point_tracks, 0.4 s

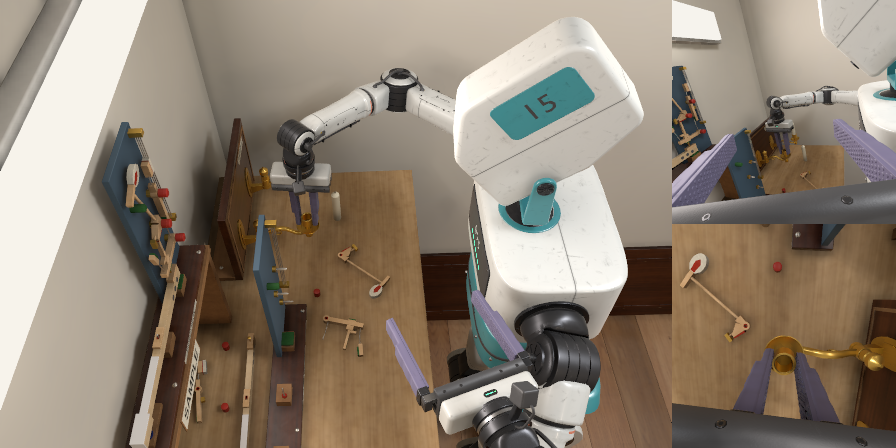R -69 -13 1507, 6 64 77, -99 -5 11, 28. L 147 134 931, -34 -66 67, 94 -27 21, 128. Base. Camera 1275, -6 -64 -77
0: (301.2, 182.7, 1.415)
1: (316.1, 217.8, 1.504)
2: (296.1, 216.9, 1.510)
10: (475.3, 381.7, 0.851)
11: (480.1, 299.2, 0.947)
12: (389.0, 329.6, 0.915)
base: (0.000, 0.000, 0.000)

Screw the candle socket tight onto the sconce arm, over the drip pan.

0: (301.2, 182.9, 1.414)
1: (308.8, 219.8, 1.502)
2: (303.6, 215.0, 1.512)
10: (475.8, 381.7, 0.851)
11: (480.2, 299.1, 0.947)
12: (389.2, 329.7, 0.915)
